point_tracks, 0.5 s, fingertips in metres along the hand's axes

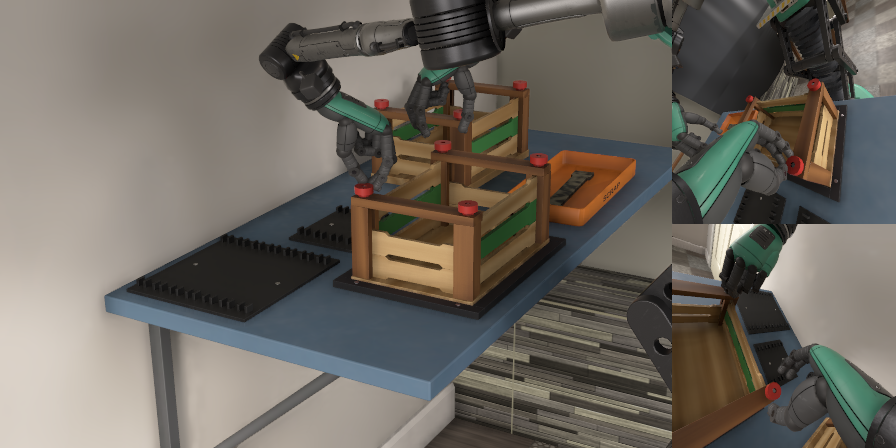R 174 -157 1807, 4 94 34, -99 7 -9, 46, tips 15 16 124, 24 77 126, 6 77 125, -10 40 66, -22 39 59. L 44 -63 1628, 4 93 37, -98 10 -14, 0, tips 7 -44 120, 24 -61 126, 6 -57 125, -10 -41 64, -22 -39 58. Base. Camera 667, -3 -94 -35
0: (442.2, 51.7, 1.767)
1: (462.8, 124.1, 1.810)
2: (422.5, 126.8, 1.804)
3 thumb: (0.015, 0.016, 0.124)
4 index: (0.024, 0.077, 0.126)
5 middle: (0.006, 0.077, 0.125)
6 ring: (-0.010, 0.040, 0.066)
7 little: (-0.022, 0.039, 0.059)
10: (362.9, 99.4, 1.584)
11: (358.3, 180.1, 1.626)
12: (372.0, 178.9, 1.629)
13 thumb: (0.007, -0.044, 0.120)
14 index: (0.024, -0.061, 0.126)
15 middle: (0.006, -0.057, 0.125)
16 ring: (-0.010, -0.041, 0.064)
17 little: (-0.022, -0.039, 0.058)
base: (0.000, 0.000, 0.000)

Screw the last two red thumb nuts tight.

0: (441.3, 51.9, 1.766)
1: (462.1, 124.3, 1.809)
2: (421.8, 127.0, 1.804)
7 little: (-0.021, 0.039, 0.060)
10: (365.2, 102.4, 1.582)
11: (349.0, 185.6, 1.615)
12: (383.9, 180.0, 1.635)
13 thumb: (0.015, -0.020, 0.124)
14 index: (0.024, -0.072, 0.125)
15 middle: (0.006, -0.072, 0.125)
16 ring: (-0.010, -0.041, 0.066)
17 little: (-0.022, -0.039, 0.059)
